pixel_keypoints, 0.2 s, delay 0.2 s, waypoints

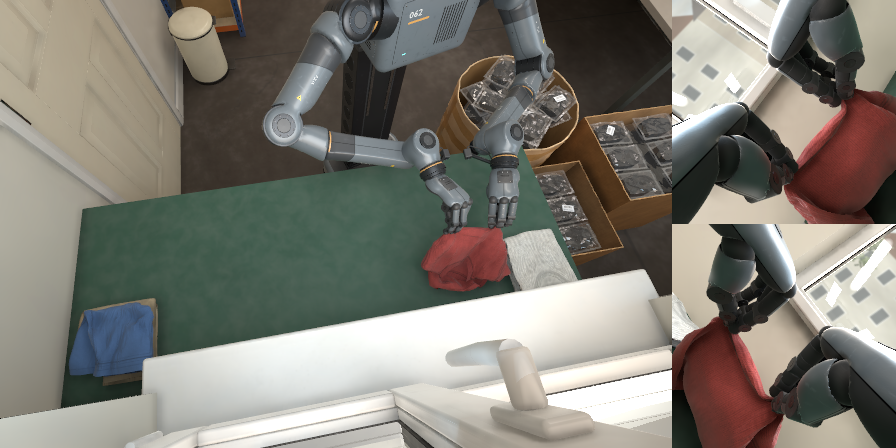R 301 6 878, 9 88 47, 55 35 -76, 0, tips 15 41 124, 24 52 126, 6 50 125, -13 47 121. L 409 -5 887, 11 88 46, 29 -47 84, 0, tips 16 -47 121, 24 -52 125, 6 -51 124, -13 -48 121. Base. Camera 974, 1 -38 -93

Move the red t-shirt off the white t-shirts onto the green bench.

R614431532605488543613494539t507537480i498475488m500488493r500501500 L655425530648483539648489540t506473484i498522489m500510495r500500500 B500500499
